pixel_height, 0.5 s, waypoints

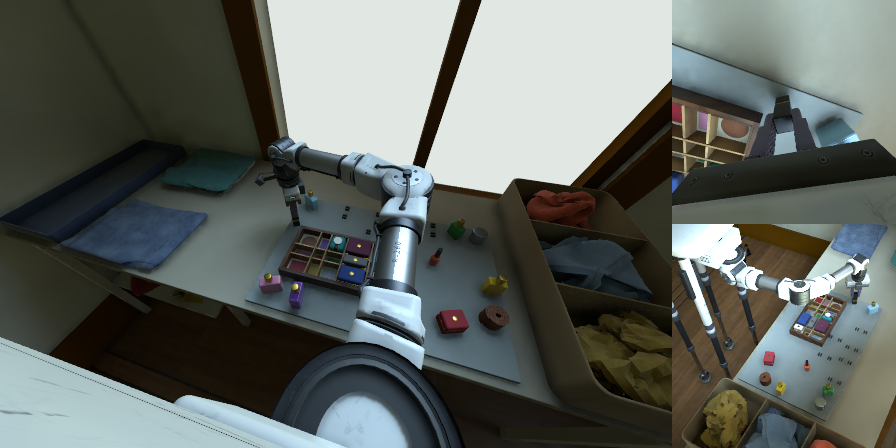R -145 541 558, 0 100 0, -29 0 96, 23. Base. Camera 620, 0 74 68, 100 0 0

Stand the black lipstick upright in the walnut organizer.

R299202138500508500477
